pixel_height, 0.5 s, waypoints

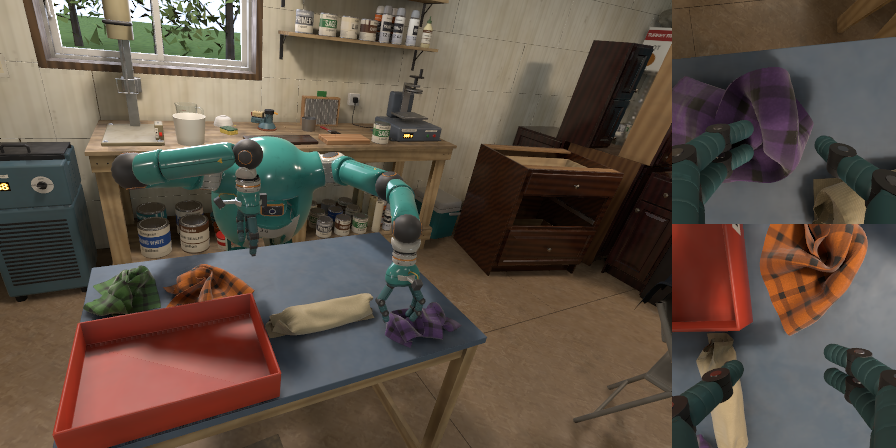R -175 515 842, 3 100 -8, -41 9 91, 70, tips 0 -44 146, 12 42 147, -12 43 147. L 235 635 747, 6 97 -22, -97 0 -26, 53, tips 0 36 146, 12 -34 147, -12 -34 147. Base. Camera 689, 5 46 89, 99 -11 0

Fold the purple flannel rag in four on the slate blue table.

R248241174500500500501t500500500i500500500m500500500 L396323025500500500501t500501500i500499500m500499500 B500500500
